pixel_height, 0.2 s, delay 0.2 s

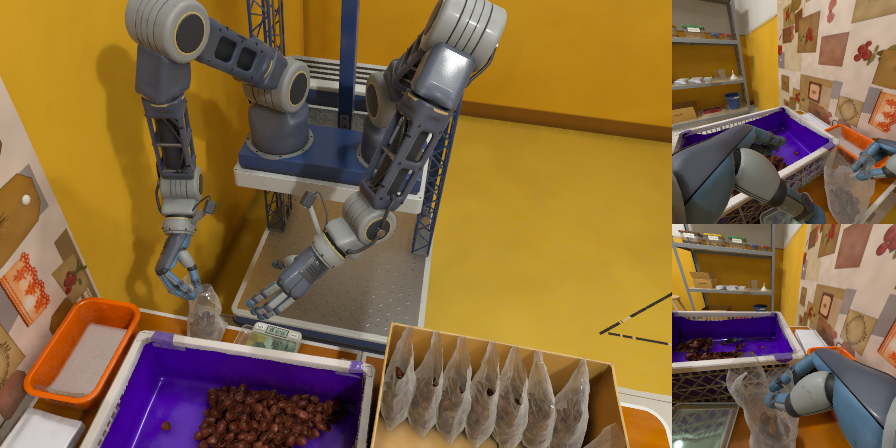R -256 808 642, 52 72 -46, -67 0 -74, 0, tips 13 29 105, 18 42 105, 3 43 106, -10 39 103. L -105 720 591, -70 67 24, 32 0 95, 81, tips 13 11 103, 17 -85 105, 3 -90 105, -10 -90 102. Camera 964, 2 69 72, 100 -2 0

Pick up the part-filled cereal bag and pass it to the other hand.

R191290159500500500499t500509497i499494498m500497498r500500500 L264284244500500500499t500500499i500496499m500500500r500500500
